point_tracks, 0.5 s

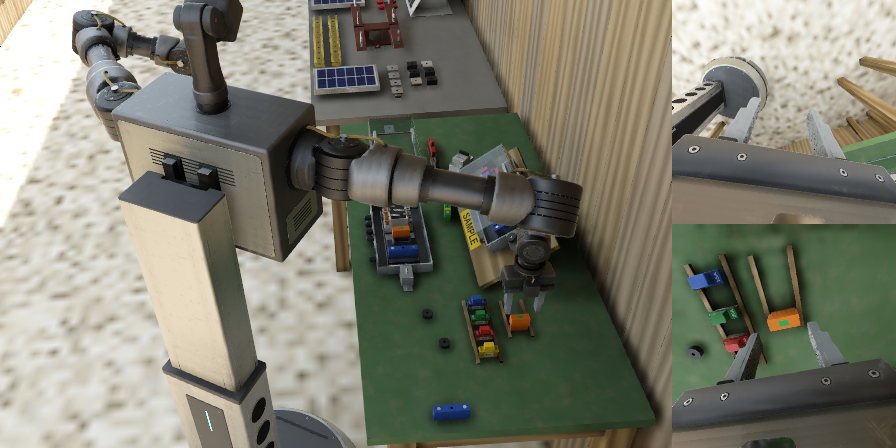R 438 195 1667, 5 76 65, 100 -7 0, 59. L -364 -203 1978, 5 76 65, 57 -56 61, 59. Base. Camera 1329, -5 -76 -65
0: (527.8, 269.2, 1.589)
1: (504.7, 307.1, 1.667)
2: (538.1, 304.7, 1.667)
10: (196.6, 113.2, 1.901)
11: (213.9, 143.3, 2.002)
12: (194.7, 157.3, 1.954)
base: (0.000, 0.000, 0.000)

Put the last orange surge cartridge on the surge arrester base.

0: (528.4, 272.3, 1.593)
1: (505.5, 310.0, 1.670)
2: (538.8, 307.5, 1.670)
10: (196.5, 113.2, 1.901)
11: (213.8, 143.3, 2.003)
12: (194.6, 157.2, 1.955)
